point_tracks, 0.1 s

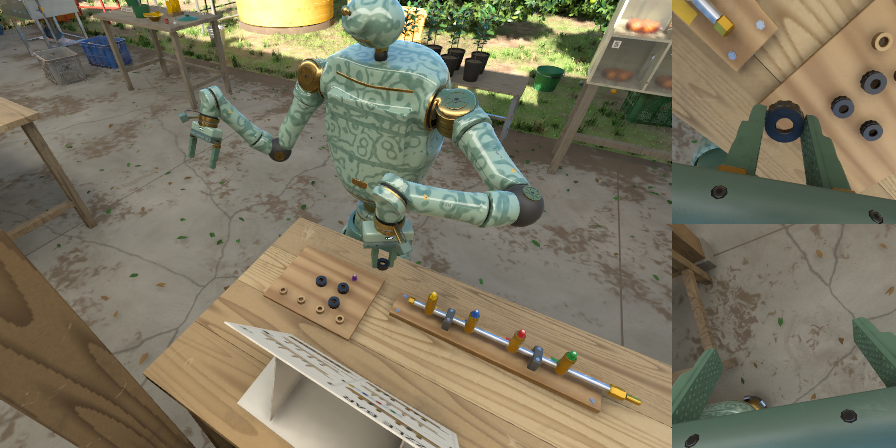R -475 -228 1224, -29 91 30, -80 -40 45, 110. L 116 94 861, -1 74 67, -100 3 -5, 30. Base. Camera 791, 0 -74 -67
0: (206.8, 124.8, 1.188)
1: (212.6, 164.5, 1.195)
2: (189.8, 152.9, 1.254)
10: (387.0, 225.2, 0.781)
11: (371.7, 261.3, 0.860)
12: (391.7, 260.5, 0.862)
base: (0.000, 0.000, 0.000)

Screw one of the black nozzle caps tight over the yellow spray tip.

10: (408.0, 234.7, 0.759)
11: (391.7, 270.8, 0.838)
12: (409.8, 270.0, 0.840)
